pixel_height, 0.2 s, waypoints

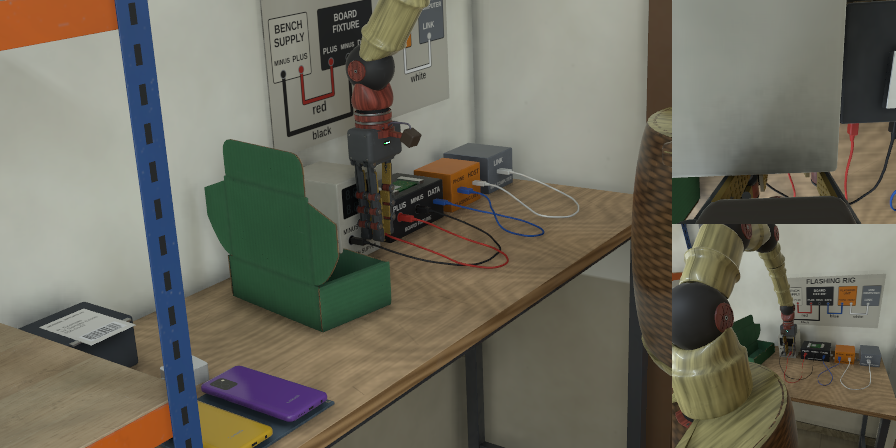R 37 559 1712, 0 100 -1, 63 1 77, 30. Camera 617, -2 31 95, 100 7 0

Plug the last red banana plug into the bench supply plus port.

R379224058500500500504
